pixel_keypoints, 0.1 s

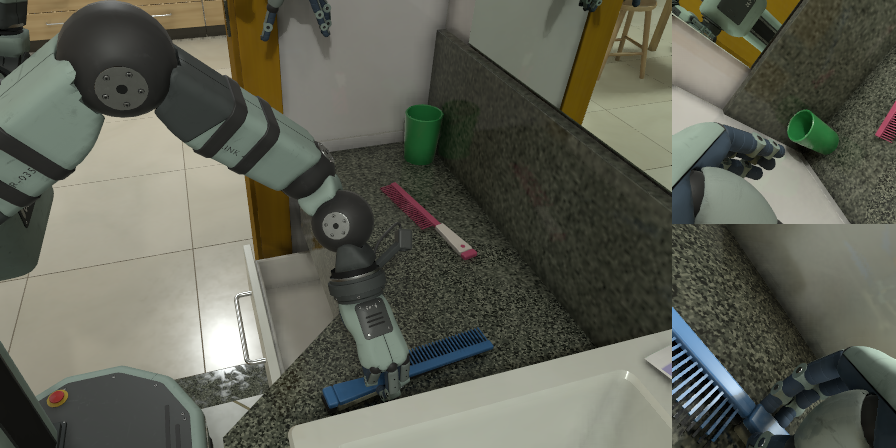R 56 186 628, -1 77 64, 40 59 -70, 13, tips 13 26 105, 20 51 105, 5 51 105, -8 36 47. L -65 -309 833, -1 78 63, -96 17 -21, 81, tips 13 10 103, 18 -89 104, 3 -89 105, -11 -90 102. Camera 1362, 0 -78 -63

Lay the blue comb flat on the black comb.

R551635506541721498548740513t501517495i499493498m500492497r500500500 L456114500428217500489209500
